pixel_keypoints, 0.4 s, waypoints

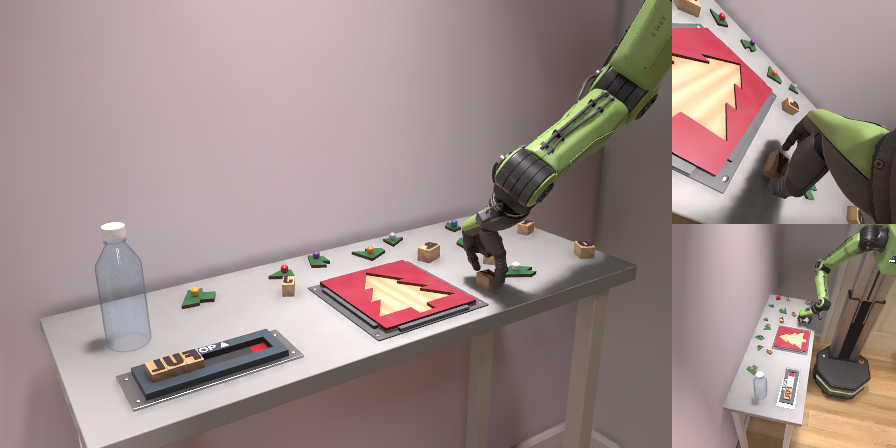R 263 79 1145, 21 89 41, -44 -29 85, 31, tips 15 15 124, 15 78 126, 6 43 74, -10 40 66. Base. Camera 491, -3 -94 -33

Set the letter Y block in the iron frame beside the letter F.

R641479501660579499639563503t500499500i499500500m499500500r500500500 B499500500
